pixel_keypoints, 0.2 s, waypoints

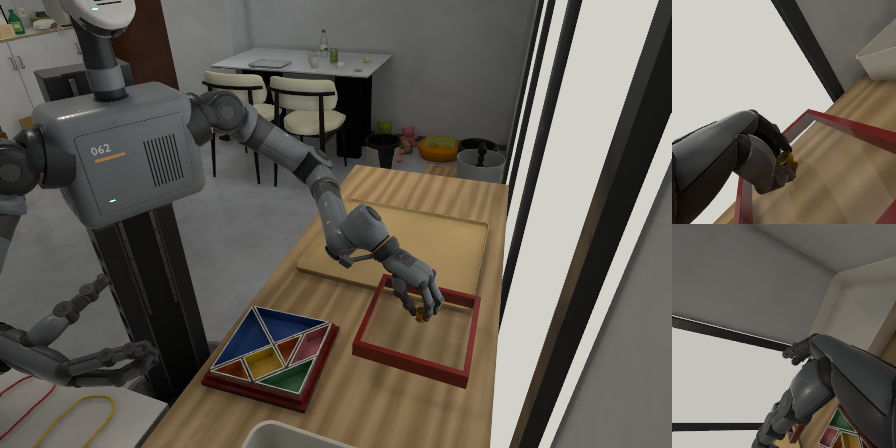R -275 119 558, 76 -50 42, 64 67 -36, 96, tips 17 -13 122, 29 106 123, 6 107 125, -18 107 121. L 178 185 928, 26 90 35, -77 -3 64, 16, tips 16 -32 123, 25 -64 125, 6 -63 124, -13 -42 57. Base. Camera 766, -2 -84 -54

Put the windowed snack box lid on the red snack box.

R185727500265588500306690500t500500500 L564552496571624491580627501t506464483i498521492m500517492r500501500 B500500500
